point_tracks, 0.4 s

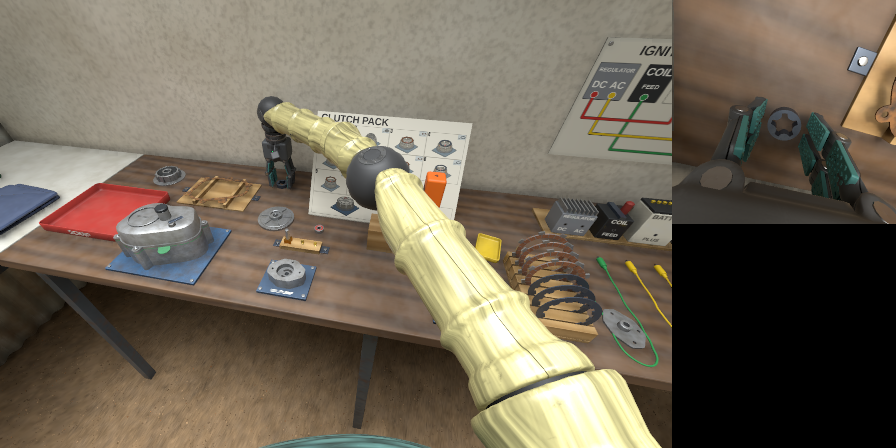R -186 -152 1010, 0 76 65, -98 -14 15, 52. Base. Camera 571, 0 -76 -65
0: (276.4, 146.3, 0.931)
1: (291.0, 179.8, 1.004)
2: (271.0, 177.4, 1.015)
base: (0.000, 0.000, 0.000)

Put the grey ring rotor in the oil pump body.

0: (276.0, 146.3, 0.929)
1: (287.3, 179.4, 1.005)
2: (273.9, 177.8, 1.012)
